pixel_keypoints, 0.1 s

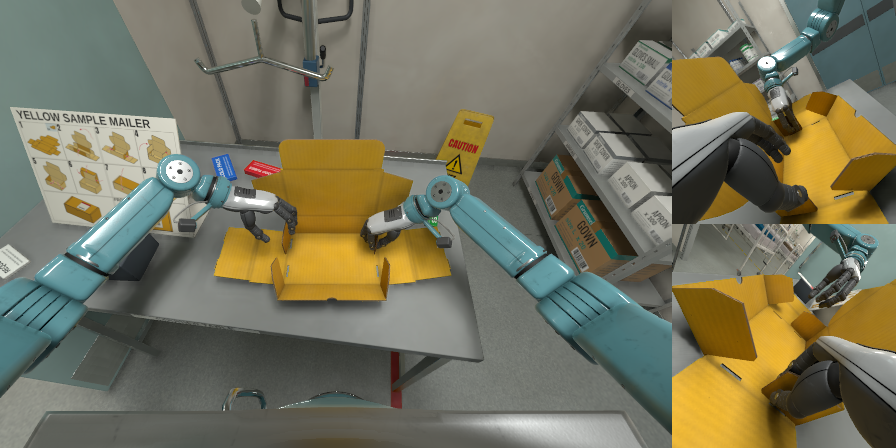R 101 53 675, -10 58 81, -99 -11 -4, 0, tips 15 41 124, 21 52 126, 4 53 125. L -131 20 597, 29 69 67, -93 36 3, 45, tips 15 -17 124, 21 -77 126, 4 -77 126. Base. Head 0 52. Camera 1453, 0 -62 -79

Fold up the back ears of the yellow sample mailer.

R550488505542531503534530504t505526488i498476488m501494497 L405452504427526475452503479t500500500i500500500m500500500 B500500500
